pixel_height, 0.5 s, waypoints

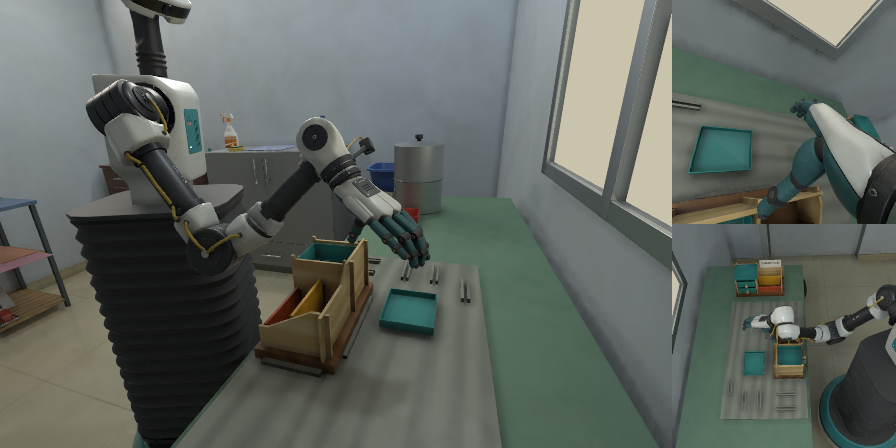R 74 233 524, 10 99 4, 70 -4 -71, 96, tips 15 -31 112, 21 124 112, 3 125 113, -13 124 110, -29 120 89. Base. Camera 411, -2 32 95, 100 5 0

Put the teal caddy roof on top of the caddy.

R393257161496435504500t500501500i500501500m500500500r500500500l500500501 B500500500
